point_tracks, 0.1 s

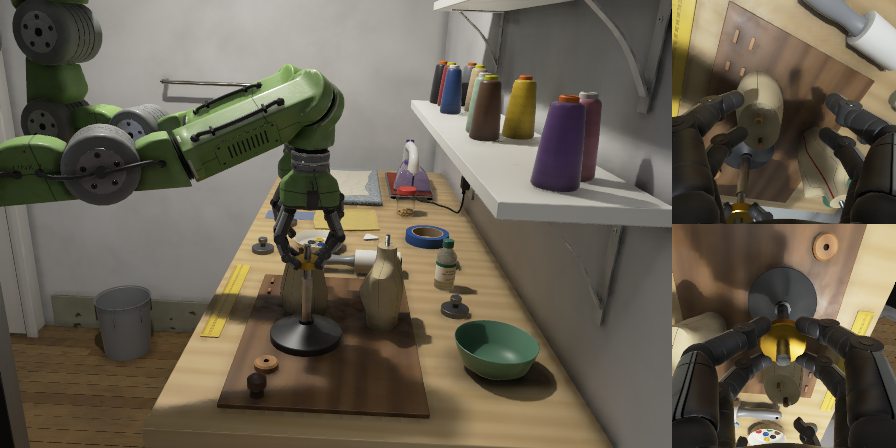R -47 55 895, -5 94 32, -99 -1 -13, 20, tips 20 -18 145, 18 18 145, -18 18 145, -18 -19 145. L -50 -2 1058, 9 92 38, 92 -22 31, 72, tips 19 44 146, 18 -44 147, -18 -43 146, -18 44 147. Base. Camera 1410, 4 -94 -33
0: (308.6, 186.0, 0.856)
1: (318.2, 256.8, 0.898)
2: (294.0, 256.9, 0.892)
3: (0.020, -0.018, 0.145)
4: (0.018, 0.018, 0.145)
5: (-0.018, 0.018, 0.145)
6: (-0.018, -0.019, 0.145)
10: (301.8, 162.2, 1.012)
11: (330.9, 216.7, 1.072)
12: (286.6, 227.2, 1.043)
13: (0.019, 0.044, 0.146)
14: (0.018, -0.044, 0.147)
15: (-0.018, -0.043, 0.146)
16: (-0.018, 0.044, 0.147)
base: (0.000, 0.000, 0.000)

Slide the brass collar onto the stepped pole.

0: (308.0, 197.8, 0.861)
1: (313.4, 267.7, 0.902)
2: (298.2, 267.8, 0.899)
3: (0.018, 0.007, 0.132)
4: (0.020, -0.019, 0.124)
5: (-0.016, -0.019, 0.124)
6: (-0.016, 0.019, 0.124)
10: (301.8, 162.2, 1.012)
11: (331.0, 216.7, 1.072)
12: (286.5, 227.2, 1.043)
15: (-0.018, -0.044, 0.146)
